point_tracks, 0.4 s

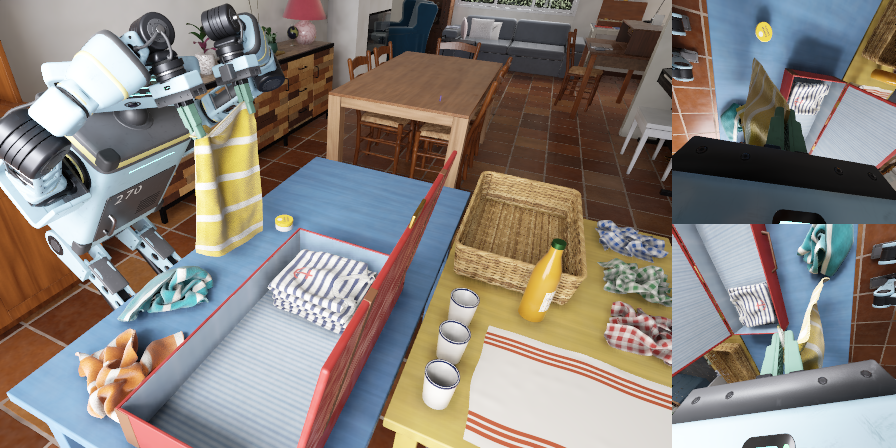R -305 -201 921, 30 85 43, -86 4 51, 4. L -223 -294 1069, 26 91 33, 86 -6 -51, 3. Base. Camera 740, 4 -84 -54
0: (171.5, 77.4, 0.869)
1: (200.6, 131.1, 0.915)
2: (192.9, 132.8, 0.927)
10: (232.3, 59.7, 1.030)
11: (251.5, 107.4, 1.064)
12: (244.7, 109.2, 1.075)
base: (0.000, 0.000, 0.000)

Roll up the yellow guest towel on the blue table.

0: (168.8, 68.1, 0.859)
1: (198.7, 122.6, 0.903)
2: (192.6, 124.4, 0.914)
10: (231.8, 51.6, 1.021)
11: (251.5, 99.8, 1.053)
12: (245.7, 101.6, 1.063)
